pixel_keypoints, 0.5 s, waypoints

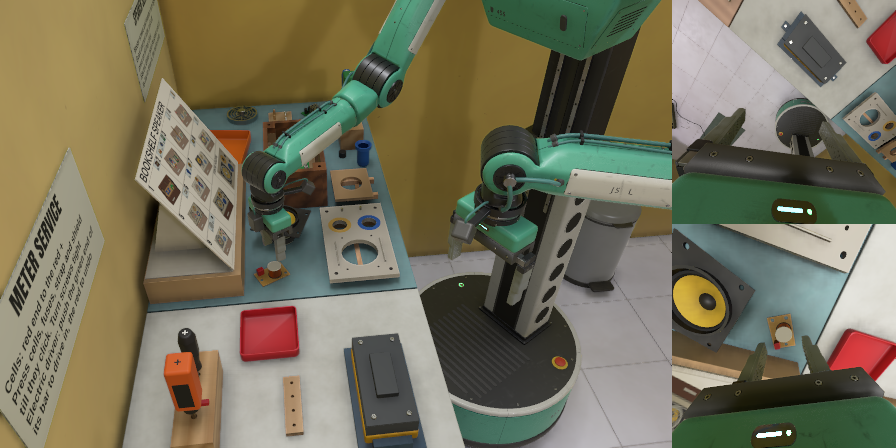R -140 53 1285, 2 76 66, 55 54 -63, 52. L 227 75 876, 1 76 65, -60 -52 61, 110. Base. Camera 963, -1 -76 -65

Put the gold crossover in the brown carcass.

R432499528430544525445571526 L659481500615537500679608500 B500500500
